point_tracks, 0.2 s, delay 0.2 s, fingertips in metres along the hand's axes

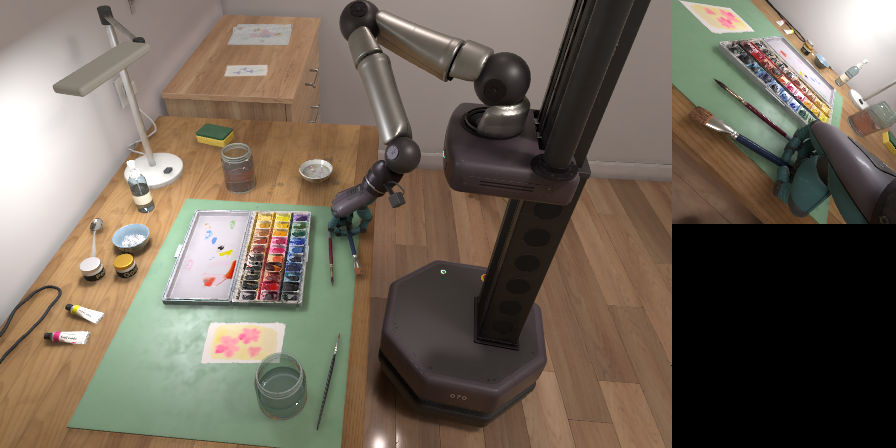R 30 27 1123, 0 75 67, -100 6 -7, 0, tips 17 35 106, 19 56 108, 6 43 67, -10 40 60, -21 39 54. Camera 1518, 0 -75 -67
0: (348.4, 194.4, 1.043)
1: (351.7, 234.0, 1.123)
2: (343.3, 234.6, 1.122)
3 thumb: (0.017, 0.035, 0.106)
4 index: (0.019, 0.056, 0.108)
5 middle: (0.006, 0.043, 0.067)
6 ring: (-0.010, 0.040, 0.060)
7 little: (-0.021, 0.039, 0.054)

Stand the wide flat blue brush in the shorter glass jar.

0: (348.6, 190.9, 1.035)
1: (352.0, 231.0, 1.116)
2: (343.4, 231.6, 1.115)
3 thumb: (0.018, 0.039, 0.105)
4 index: (0.019, 0.052, 0.106)
5 middle: (0.006, 0.044, 0.064)
6 ring: (-0.010, 0.041, 0.058)
7 little: (-0.021, 0.040, 0.053)
